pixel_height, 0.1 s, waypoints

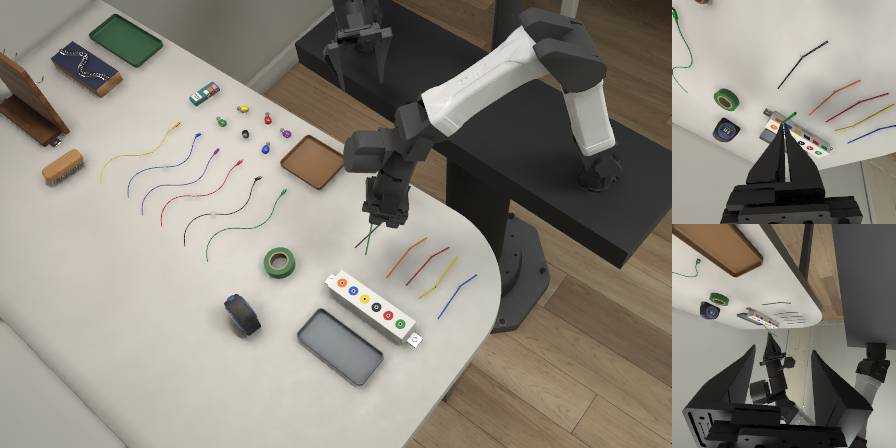R -79 1009 942, 15 56 -81, 97 6 22, 75. L -67 1078 669, -34 90 -29, 94 32 -10, 2. Camera 1190, -11 85 52, 99 13 0

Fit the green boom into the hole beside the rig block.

R361081181 L378224128519484503498
